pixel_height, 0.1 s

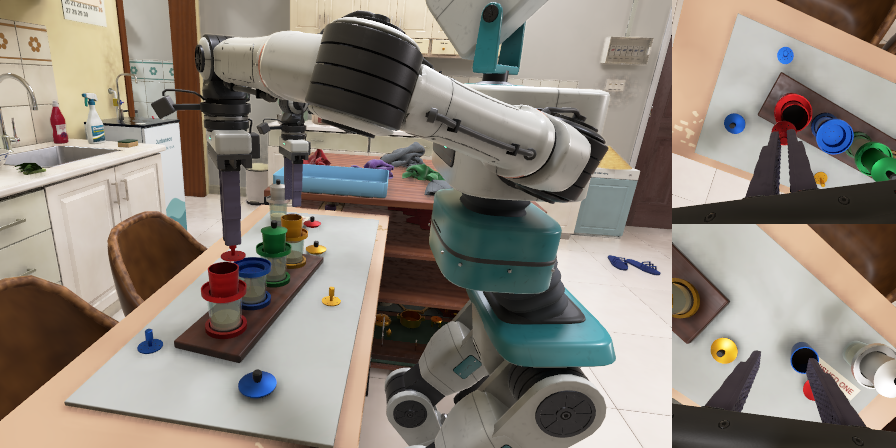R -107 317 1132, 0 100 -1, -37 1 93, 65. L -155 238 623, 1 100 0, -37 0 93, 10. Base. Camera 439, 1 32 95, 100 -4 0

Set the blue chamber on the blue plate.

R292203099501500500500 L222236194500500501497 B500500500
